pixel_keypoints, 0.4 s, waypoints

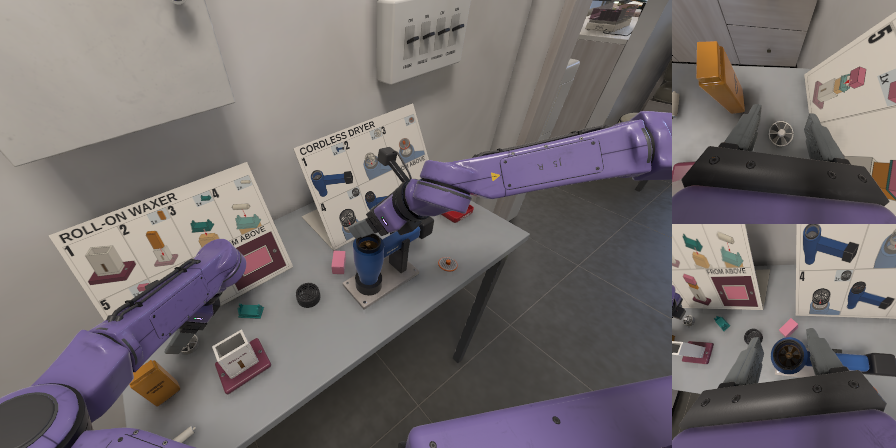R 64 -6 624, -46 23 86, 68 -53 51, 62. L -343 231 646, -59 75 30, -39 -59 71, 62. Base. Camera 640, -8 -74 -67

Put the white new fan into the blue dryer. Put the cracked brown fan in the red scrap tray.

R568472508518514506542482506 L364604500 B500500500
